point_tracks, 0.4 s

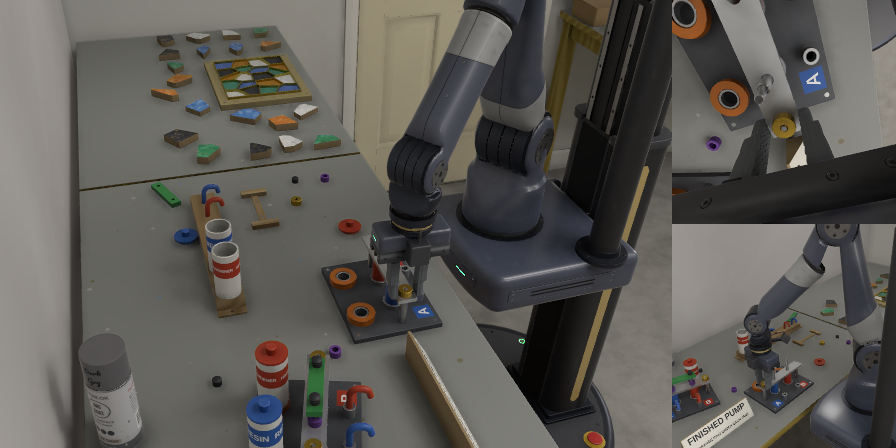R 109 101 1127, -2 82 57, 97 -13 22, 31. Base. Camera 808, 2 -82 -57
0: (410.6, 224.6, 1.058)
1: (389.0, 289.3, 1.121)
2: (419.6, 284.6, 1.132)
base: (0.000, 0.000, 0.000)

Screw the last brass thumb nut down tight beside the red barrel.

0: (411.1, 219.3, 1.053)
1: (389.3, 284.5, 1.116)
2: (420.1, 279.8, 1.127)
